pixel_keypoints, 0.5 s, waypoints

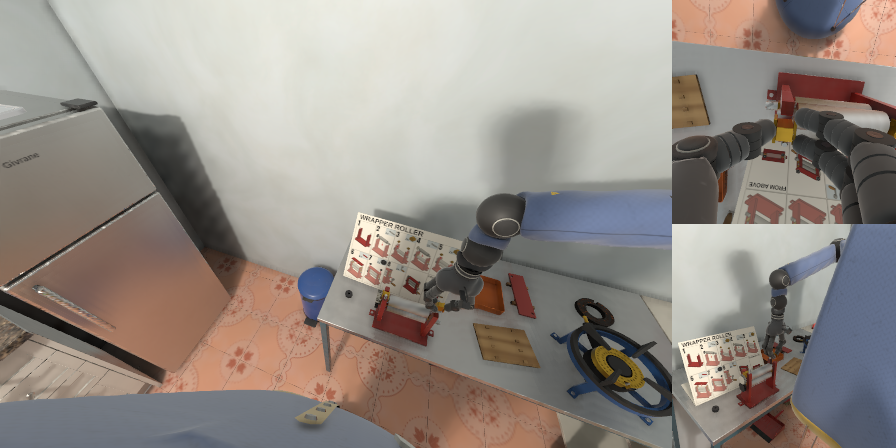R 325 248 687, -1 72 69, -95 -22 21, 17, tips 0 -20 175, 15 20 177, -15 20 177. Camera 878, 0 -72 -70

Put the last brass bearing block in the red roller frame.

R618588505607621507600617503t500529486i500476490m500476489
